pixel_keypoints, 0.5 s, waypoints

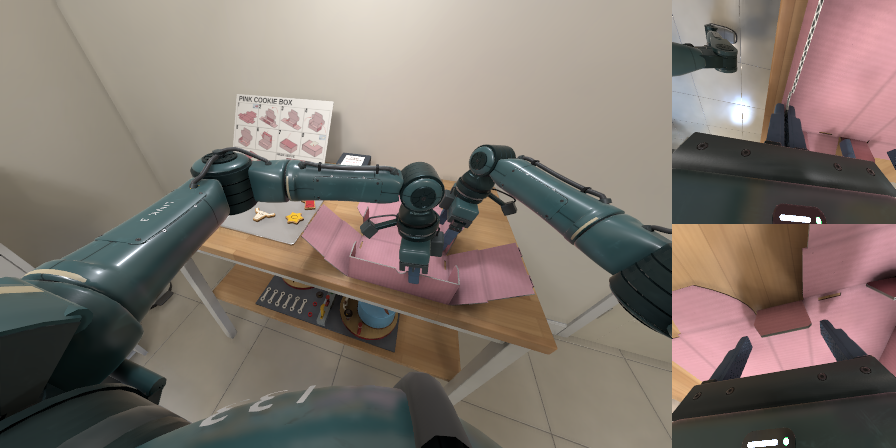R 280 21 595, -16 71 68, -34 61 -72, 96. L 163 108 467, 17 79 58, 33 -60 73, 2. Base. Head 19 40. Camera 447, 0 -77 -64

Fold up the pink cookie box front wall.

R641476471613507477614553473 L578514514575574510575582520 B500500500
